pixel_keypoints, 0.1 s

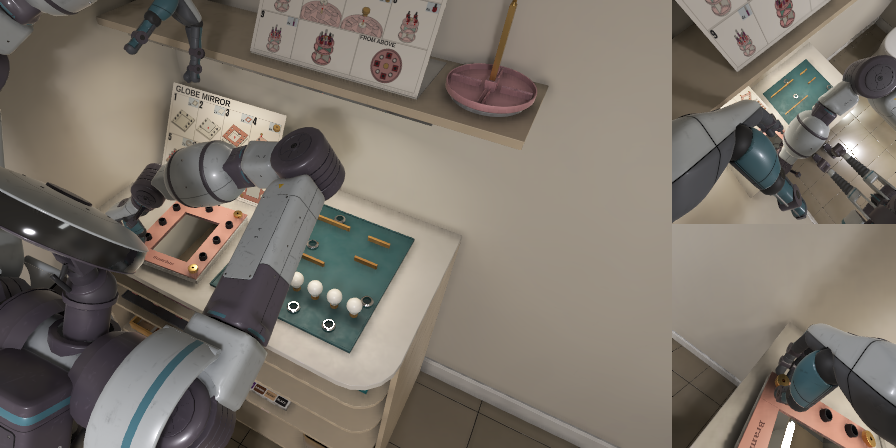R -559 49 1292, -3 71 70, -94 -27 23, 17, tips 21 39 153, 33 77 155, 9 76 154. L -336 -322 922, -30 95 8, -53 -10 -84, 119, tips 21 14 152, 30 -130 154, 6 -130 154. Base. Camera 1017, 3 -71 -70

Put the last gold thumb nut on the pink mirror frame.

R286479503302529504295525501t501507499i499495499m500498499 L346166500 B500500500
